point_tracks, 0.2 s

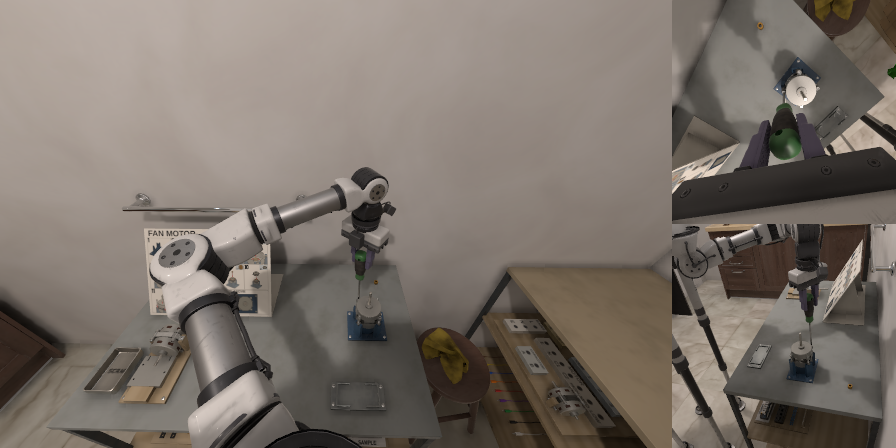R 71 99 611, 0 81 58, 77 37 -52, 33. Base. Camera 712, 0 -81 -58
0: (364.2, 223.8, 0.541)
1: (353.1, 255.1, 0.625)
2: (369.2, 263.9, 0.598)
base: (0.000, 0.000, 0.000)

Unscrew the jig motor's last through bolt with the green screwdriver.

0: (363.9, 225.3, 0.544)
1: (355.3, 256.2, 0.628)
2: (366.3, 265.2, 0.600)
